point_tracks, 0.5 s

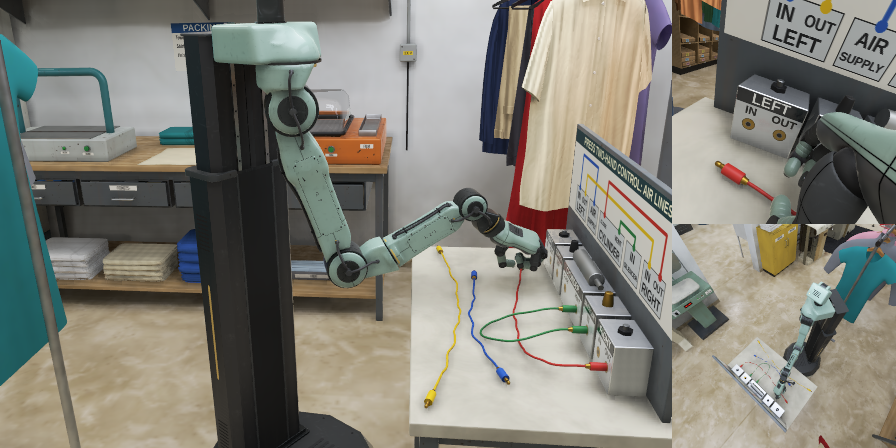R 494 116 1649, 17 79 59, 97 -4 -24, 14, tips 22 33 129, 23 79 131, 8 53 89, -14 48 80. Base. Camera 707, -2 -94 -34
0: (520.1, 231.4, 1.578)
1: (513.4, 266.6, 1.653)
2: (526.5, 266.3, 1.645)
3: (0.022, 0.033, 0.129)
4: (0.023, 0.079, 0.131)
5: (0.008, 0.053, 0.089)
6: (-0.014, 0.048, 0.080)
base: (0.000, 0.000, 0.000)

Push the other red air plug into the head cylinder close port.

0: (520.3, 229.3, 1.612)
1: (512.2, 260.5, 1.697)
2: (524.9, 261.9, 1.686)
5: (0.008, 0.052, 0.089)
